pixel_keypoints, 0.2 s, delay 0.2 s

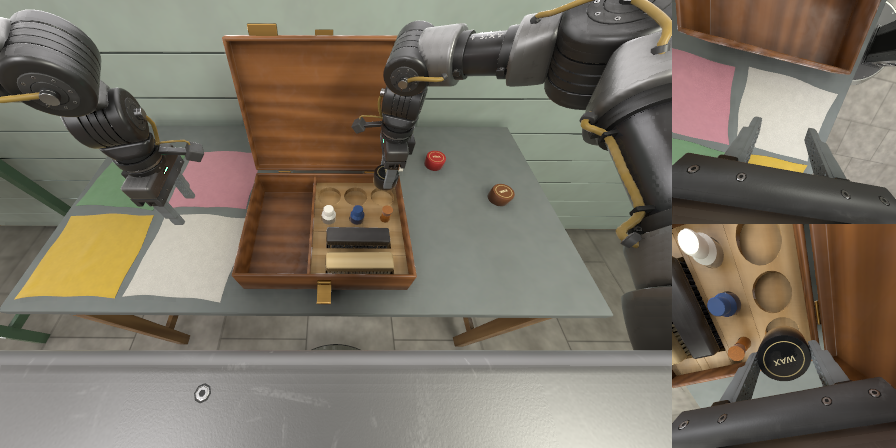R 132 -132 664, 0 54 84, 0 -84 54, 64. L -324 -37 535, 0 54 84, -1 84 -54, 58. Base. Head 0 57. Camera 634, 0 -54 -84

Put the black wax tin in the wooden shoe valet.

R518368498516440503514409495 L312410500
